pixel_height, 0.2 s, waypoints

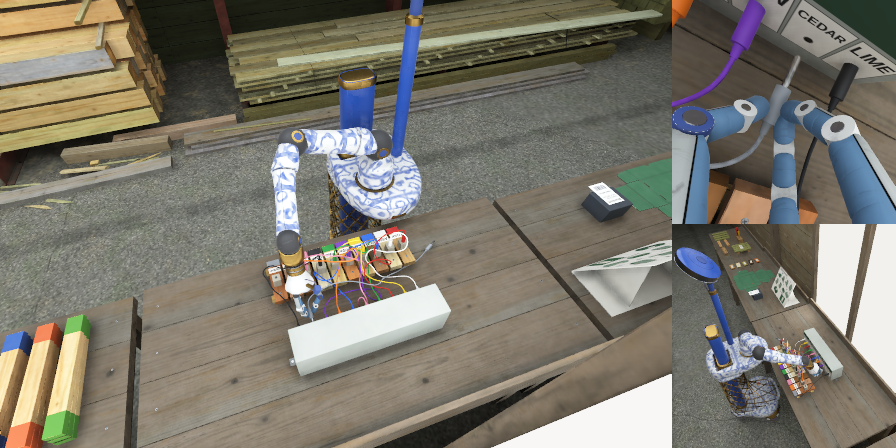R -124 1031 487, 15 87 -47, -96 1 -30, 6, tips 0 -22 146, 7 1 148, -3 2 146. Base. Camera 1092, -2 77 64, 100 3 0

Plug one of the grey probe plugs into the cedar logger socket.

R306312063499500500507t500514494i477490485m518490487 B500500500
